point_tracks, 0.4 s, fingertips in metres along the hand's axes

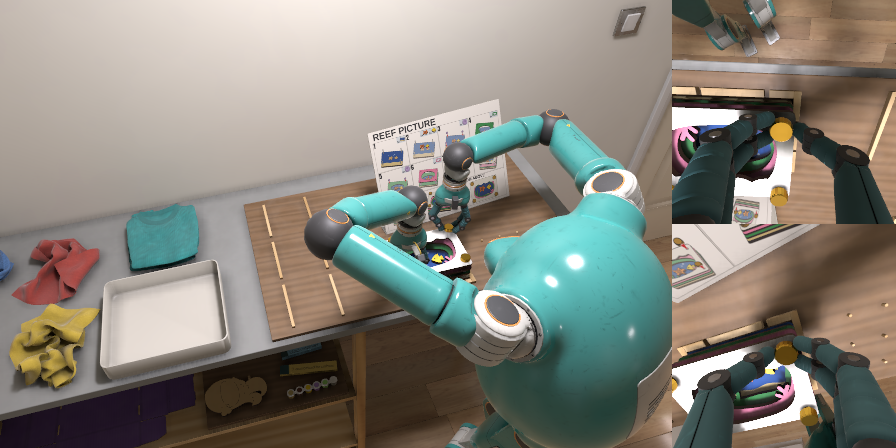R 307 5 1501, 4 72 69, 100 -3 -3, 19, tips 0 -18 146, 12 18 147, -12 18 147. L 178 115 1397, 4 71 70, -97 20 -15, 18, tips 0 17 146, 12 -18 147, -12 -18 147. Base. Camera 1174, -4 -71 -71
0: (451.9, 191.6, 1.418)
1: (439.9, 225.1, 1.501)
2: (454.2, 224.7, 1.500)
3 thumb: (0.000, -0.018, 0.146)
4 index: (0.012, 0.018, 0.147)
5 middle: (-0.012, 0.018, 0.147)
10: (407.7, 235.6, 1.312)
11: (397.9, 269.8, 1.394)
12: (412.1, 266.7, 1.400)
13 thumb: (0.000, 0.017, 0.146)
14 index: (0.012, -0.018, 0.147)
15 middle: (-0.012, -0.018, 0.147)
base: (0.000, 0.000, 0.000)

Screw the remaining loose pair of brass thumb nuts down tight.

0: (451.7, 191.2, 1.420)
1: (444.3, 222.3, 1.509)
2: (450.0, 226.6, 1.496)
3 thumb: (0.000, -0.006, 0.140)
4 index: (0.012, 0.008, 0.143)
5 middle: (-0.012, 0.007, 0.143)
10: (407.1, 234.9, 1.315)
11: (401.2, 265.6, 1.404)
12: (408.0, 269.4, 1.394)
13 thumb: (0.000, 0.005, 0.140)
14 index: (0.012, -0.008, 0.144)
15 middle: (-0.012, -0.007, 0.143)
